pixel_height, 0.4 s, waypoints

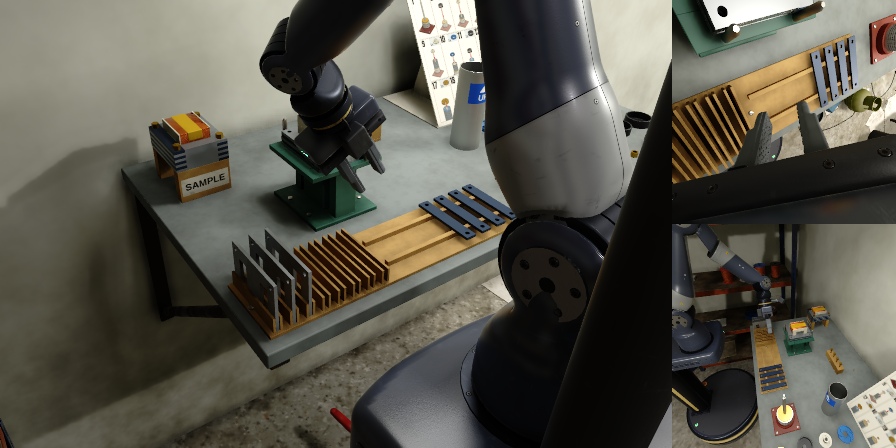R 49 438 747, 41 86 29, 71 -50 49, 30. Base. Camera 566, 1 58 82, 100 -1 0

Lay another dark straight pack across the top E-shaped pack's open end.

R459205065471500547500 B500500500
